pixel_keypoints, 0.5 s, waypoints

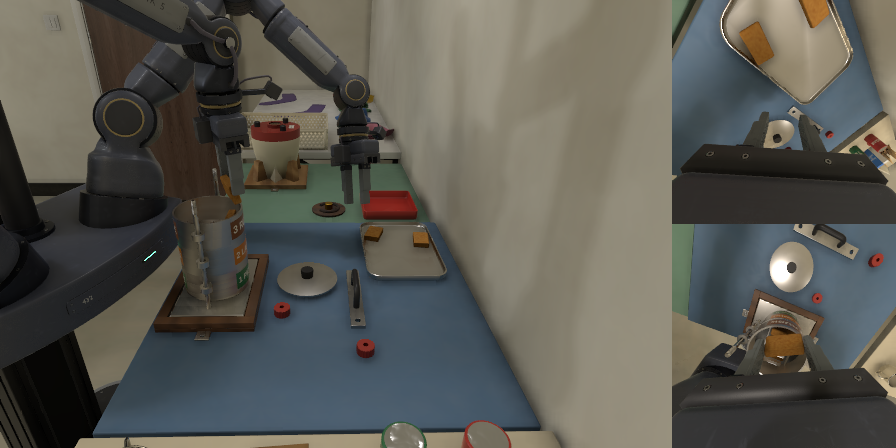R -179 -75 738, 2 87 49, 48 42 -77, 56. L 45 -56 933, 6 99 9, 63 4 -78, 43. Base. Camera 502, 1 -89 -45

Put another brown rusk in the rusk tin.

R360343509361433502350457496 L540413551550487608525482575 B500500500
